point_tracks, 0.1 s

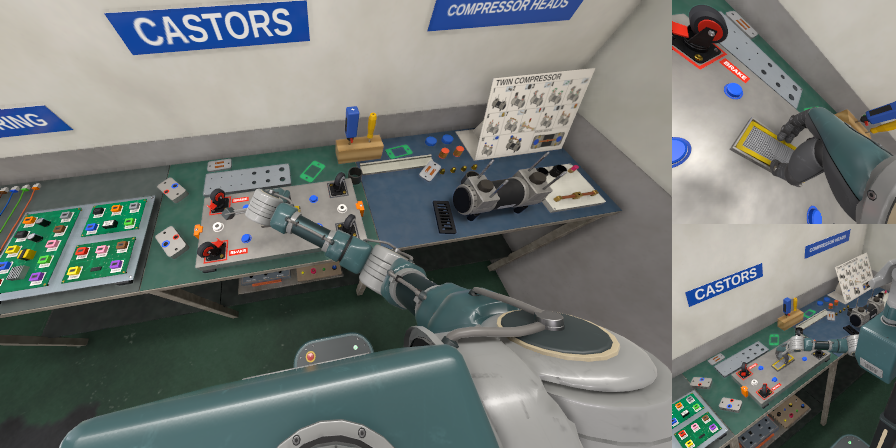R -191 -37 758, 6 47 88, -16 -87 47, 34, tips 15 23 124, 23 68 124, 6 74 125, -10 43 56, -22 42 51. Base. Head -10 60. Camera 719, 0 -49 -87
0: (266.8, 191.2, 0.652)
1: (278.8, 219.0, 0.746)
2: (278.1, 205.6, 0.771)
3: (0.015, 0.023, 0.124)
4: (0.023, 0.068, 0.124)
5: (0.006, 0.074, 0.125)
6: (-0.010, 0.043, 0.056)
7: (-0.022, 0.042, 0.051)
base: (0.000, 0.000, 0.000)
head: (-0.175, 1.046)

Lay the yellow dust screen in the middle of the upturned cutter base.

0: (266.8, 191.2, 0.652)
1: (278.9, 220.4, 0.743)
2: (278.1, 204.3, 0.773)
3: (0.015, 0.017, 0.125)
4: (0.024, 0.078, 0.125)
5: (0.006, 0.077, 0.125)
6: (-0.010, 0.041, 0.063)
7: (-0.021, 0.040, 0.056)
head: (-0.173, 1.045)
